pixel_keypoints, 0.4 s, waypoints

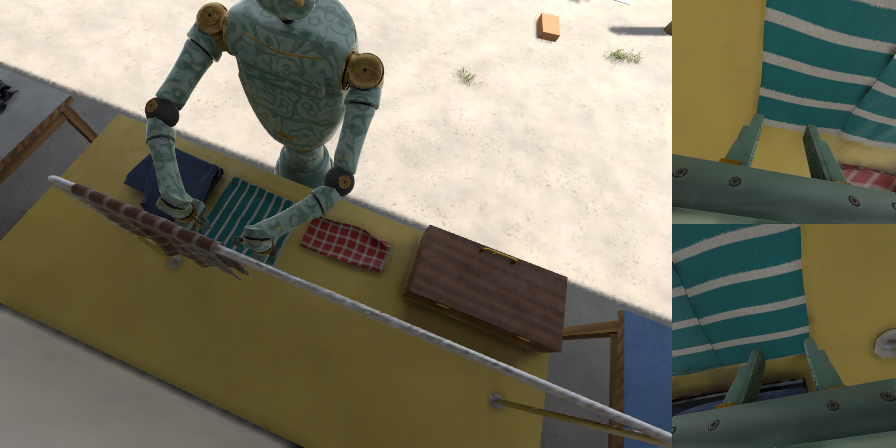R -476 12 1075, -4 37 93, -37 86 -36, 46. L -229 112 1055, -4 37 93, 37 -86 35, 47. Base. Camera 1073, 6 -40 -92

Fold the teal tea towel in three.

R351483499 L427531500 B526499500
